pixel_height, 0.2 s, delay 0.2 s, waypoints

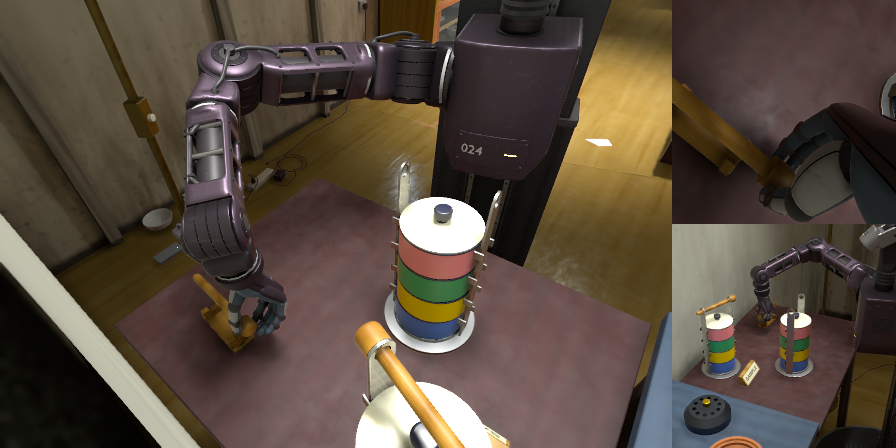R -170 491 333, -35 87 -36, 60 50 63, 20, tips 13 23 104, 18 56 105, 3 55 106, -10 50 102, -23 52 92. Base. Camera 564, -5 67 74, 100 7 0

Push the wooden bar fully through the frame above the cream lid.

R249320075500500500486t501517495i499492497m500493498r500500500l500500500 B421528433
